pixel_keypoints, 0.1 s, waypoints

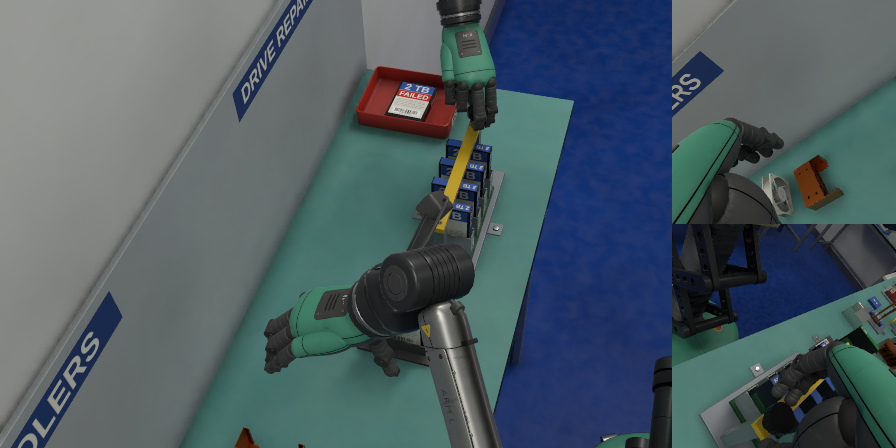R 219 -177 1305, 10 65 76, 12 75 -65, 37, tips 15 21 125, 24 72 125, 7 73 126, -10 40 66, -21 40 59. L 1 139 898, 9 64 76, 94 19 -27, 96, tips 15 12 123, 21 -106 124, 4 -106 125, -13 -107 122, -28 -104 102. Camera 1044, -9 -64 -76

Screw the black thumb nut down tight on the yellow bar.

R640237500625319496652339504t500502500i500499500m500499500r500500500l500500499 L489595500
